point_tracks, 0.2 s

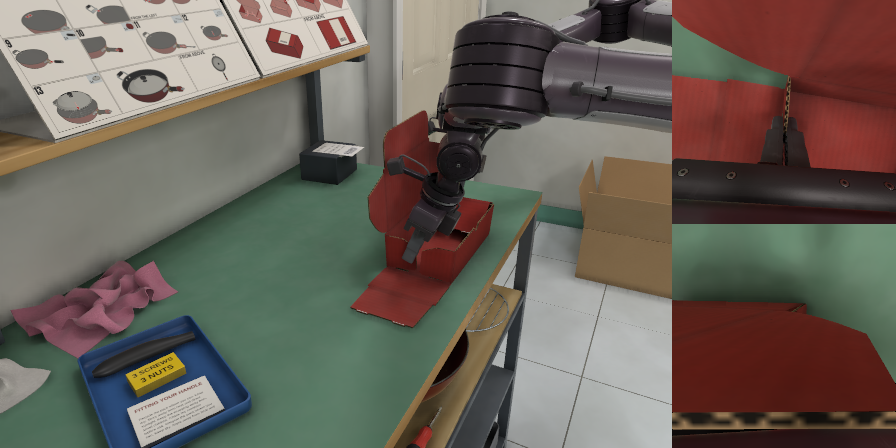R 236 -39 1085, -18 96 20, 46 -9 88, 38. L 133 53 941, -28 77 57, 46 -41 79, 2. Base. Camera 512, -5 -89 -44
0: (463.3, 146.2, 1.062)
1: (445.9, 204.9, 1.060)
2: (453.5, 203.2, 1.111)
10: (436.4, 199.0, 0.872)
11: (412.0, 249.8, 0.950)
12: (407.6, 255.4, 0.932)
base: (0.000, 0.000, 0.000)

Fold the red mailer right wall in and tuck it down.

0: (460.3, 149.0, 1.047)
1: (445.7, 209.0, 1.068)
2: (453.0, 202.9, 1.112)
10: (436.4, 201.1, 0.874)
11: (413.3, 252.4, 0.950)
12: (409.3, 257.5, 0.935)
